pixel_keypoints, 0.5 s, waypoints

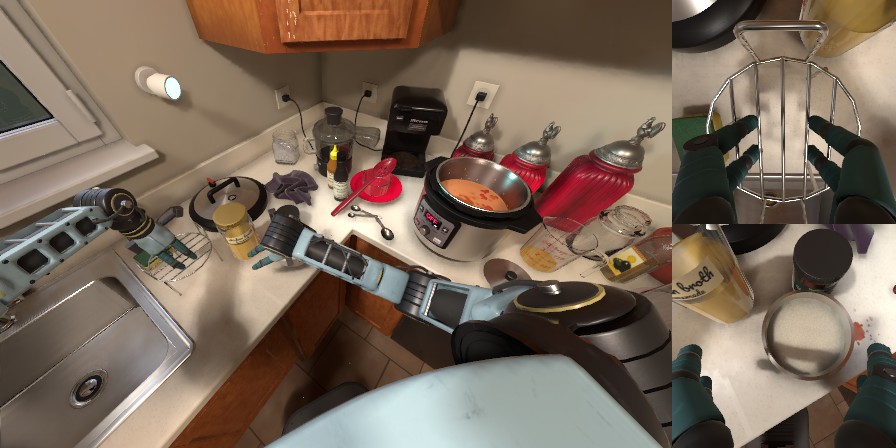R -150 74 644, -22 23 95, 90 -32 28, 112, tips 19 -86 119, 19 87 119, -19 85 120, -19 -86 120. L -433 86 624, 8 56 83, 81 45 -38, 50, tips 18 32 131, 19 -34 131, -19 -32 131, -19 31 131. Base. Head -25 49. Camera 617, 0 -65 -76

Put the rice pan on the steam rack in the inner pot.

R457506535433529533477508527t500500500i500499500m500501499r500499499 L311511500351552505340538496t500495499i500508499m500506499r500494499 B500500500
